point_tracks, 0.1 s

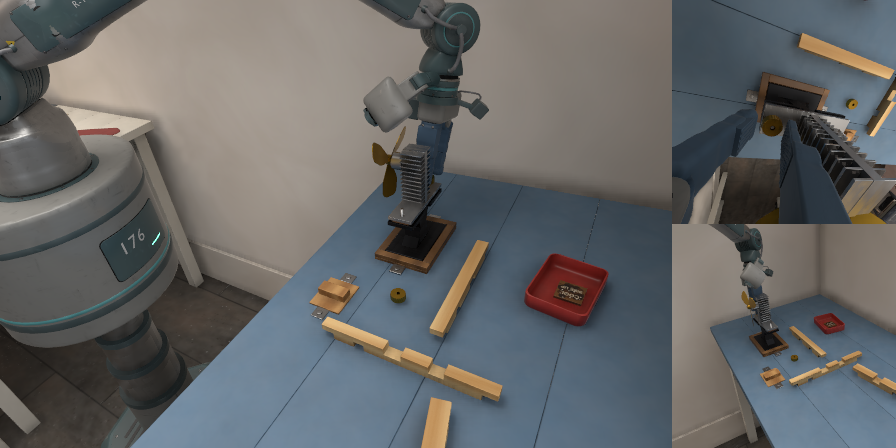R 162 -90 807, -7 89 45, -56 34 -76, 34. Base. Camera 1340, -12 -81 -58
0: (434.4, 108.6, 0.753)
1: (429.1, 170.7, 0.828)
2: (417.1, 178.1, 0.787)
base: (0.000, 0.000, 0.000)

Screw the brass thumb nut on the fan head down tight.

0: (432.2, 111.3, 0.762)
1: (427.0, 173.2, 0.834)
2: (423.0, 181.7, 0.787)
